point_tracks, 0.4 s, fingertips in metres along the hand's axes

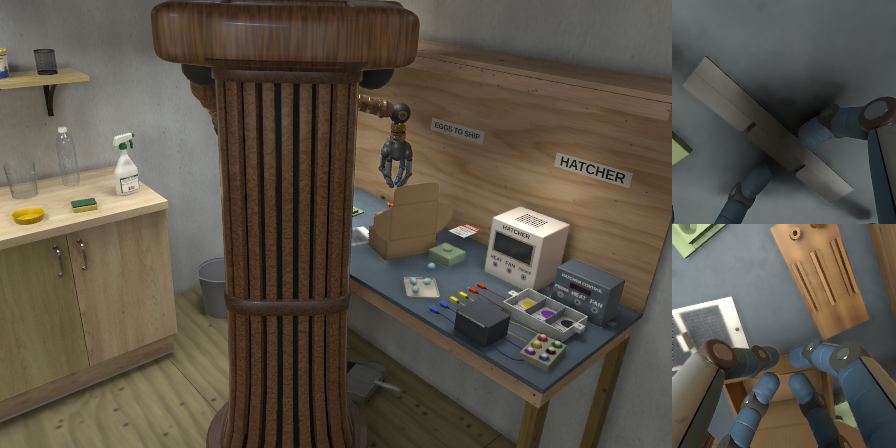R 235 -167 2315, -3 91 42, 83 25 -49, 22, tips 0 -21 179, 21 0 179, 0 21 179, -20 0 179. L -136 -46 2508, -4 91 42, -58 32 -75, 44, tips 0 32 163, 146 0 157, 0 -32 163, -146 0 157. Base. Camera 1858, 3 -91 -42
0: (395.7, 152.8, 2.265)
1: (388.9, 180.3, 2.325)
2: (398.0, 182.5, 2.304)
3 thumb: (0.000, -0.021, 0.179)
4 index: (0.021, 0.000, 0.179)
5 middle: (0.000, 0.021, 0.179)
6 ring: (-0.020, 0.000, 0.179)
10: (304.3, 186.9, 2.457)
11: (299.3, 214.8, 2.484)
12: (308.3, 210.3, 2.532)
13 thumb: (0.000, 0.032, 0.163)
14 index: (0.146, 0.000, 0.157)
15 middle: (0.000, -0.032, 0.163)
16 ring: (-0.146, 0.000, 0.157)
base: (0.000, 0.000, 0.000)

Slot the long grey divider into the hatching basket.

6 ring: (-0.021, 0.000, 0.179)
10: (304.3, 188.5, 2.461)
11: (299.5, 216.5, 2.487)
12: (308.5, 211.9, 2.535)
13 thumb: (0.000, 0.033, 0.163)
15 middle: (0.000, -0.031, 0.162)
